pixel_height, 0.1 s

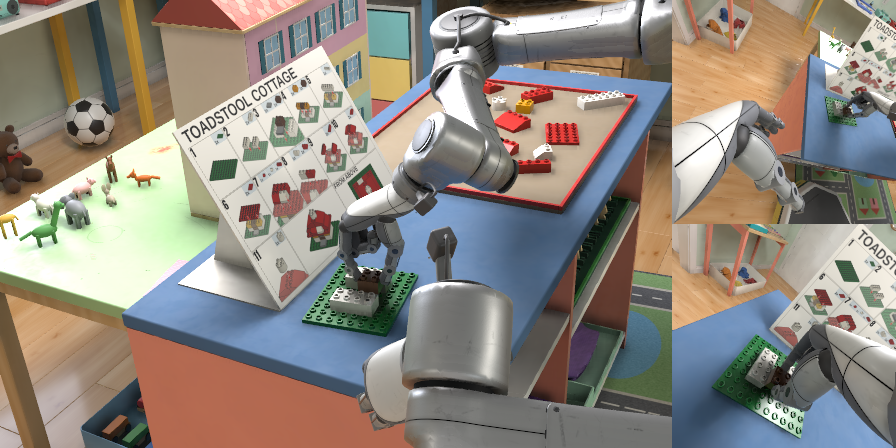R 6 668 1073, 0 100 0, -94 0 34, 13, tips 15 31 134, 16 72 135, 7 49 67, -11 47 60. L 68 540 682, 49 57 66, 84 -50 -19, 104, tips 9 10 133, 25 -112 135, 6 -113 135, -11 -113 131. Base. Camera 716, -3 48 88, 100 7 0

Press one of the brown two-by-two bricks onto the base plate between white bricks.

R370275045500500500487t508530489i505471489m500499501r500499500 L441369176 B500500500
